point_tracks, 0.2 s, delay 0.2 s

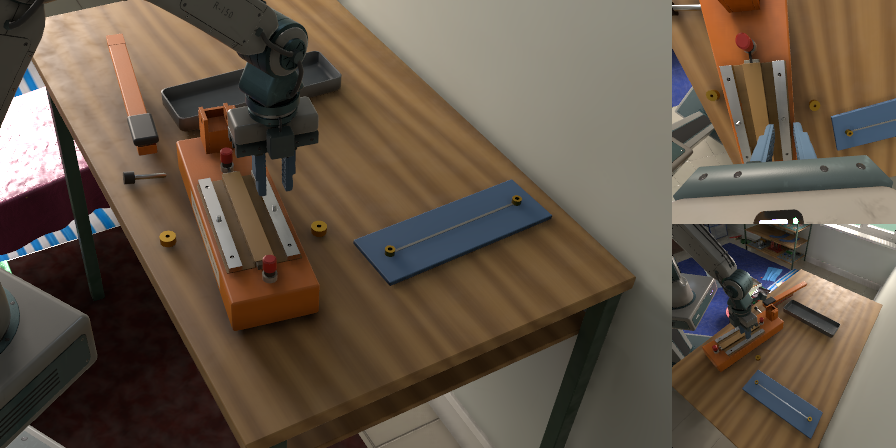R -85 -57 1226, -3 73 68, 95 -20 26, 26. Base. Camera 909, 4 -74 -68
0: (271.9, 110.7, 1.144)
1: (257.0, 185.0, 1.220)
2: (289.4, 178.8, 1.232)
base: (0.000, 0.000, 0.000)

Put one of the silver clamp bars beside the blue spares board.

0: (272.0, 116.4, 1.150)
1: (257.2, 190.0, 1.226)
2: (289.4, 183.7, 1.238)
